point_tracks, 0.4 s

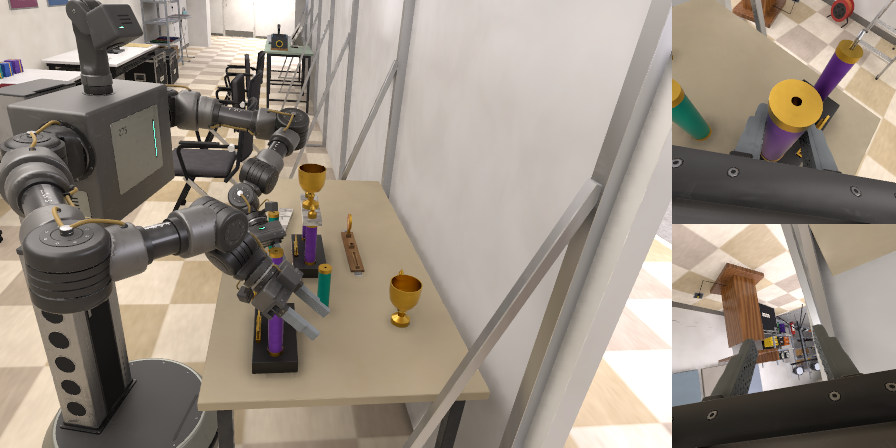R -35 182 865, 75 65 10, 25 -42 87, 60. L -145 112 1137, 45 84 -31, -79 22 -56, 33. Base. Camera 786, 7 -89 -45
0: (267.4, 279.1, 0.853)
1: (310.0, 333.3, 0.830)
2: (322.2, 307.7, 0.900)
10: (256.6, 227.6, 1.173)
11: (266.8, 271.4, 1.122)
12: (285.3, 265.4, 1.152)
base: (0.000, 0.000, 0.000)

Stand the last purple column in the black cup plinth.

0: (267.2, 278.9, 0.853)
1: (309.9, 333.1, 0.830)
2: (322.1, 307.4, 0.900)
10: (256.5, 239.8, 1.189)
11: (268.2, 283.0, 1.140)
12: (283.2, 277.9, 1.164)
